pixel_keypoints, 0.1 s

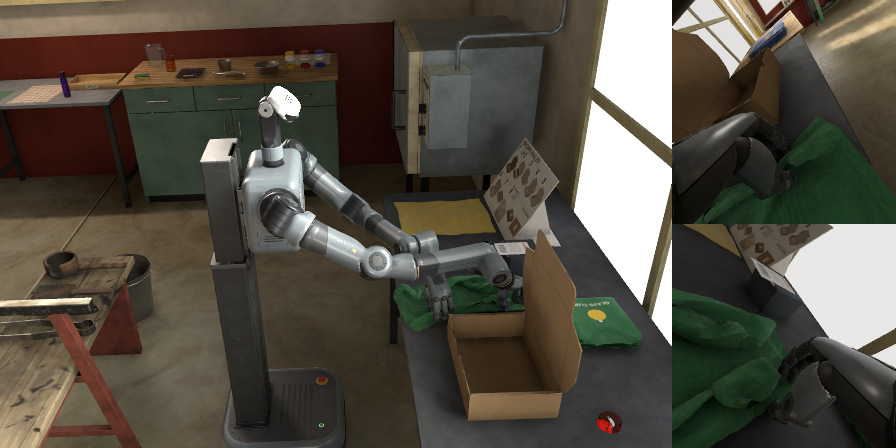R 553 251 1961, 13 86 49, 75 -41 52, 40, tips 17 19 124, 26 76 125, 6 75 125, -15 75 121. L 306 278 1936, 5 87 48, -34 -44 83, 22, tips 17 -29 123, 25 -68 124, 6 -68 125, -14 -64 121. Base. Camera 1210, -4 -87 -48

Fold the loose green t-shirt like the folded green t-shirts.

R673566498666622497680605500t500495500i500504500m500504500r500503500 L598580499592621501601634497t499507501i501496500m500496500r500495500 B500500500
